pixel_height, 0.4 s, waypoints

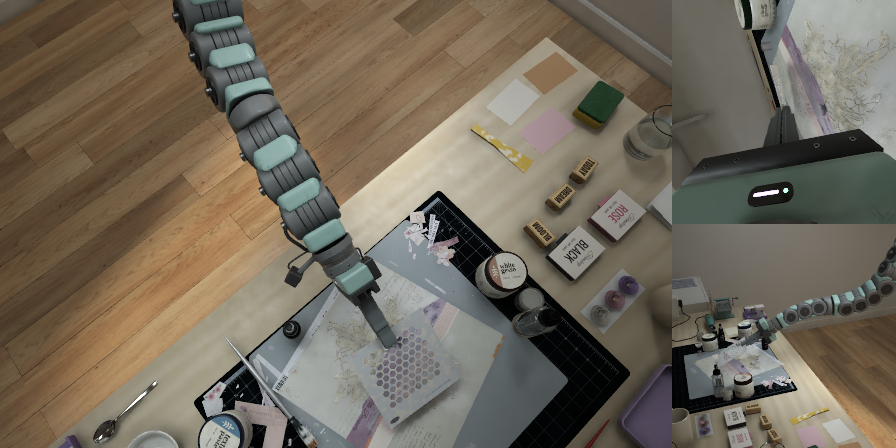R 67 757 61, 49 45 -74, -25 89 38, 0. Base. Camera 861, -2 94 33, 100 3 0

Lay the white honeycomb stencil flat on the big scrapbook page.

R388343073501500501505 B500500500
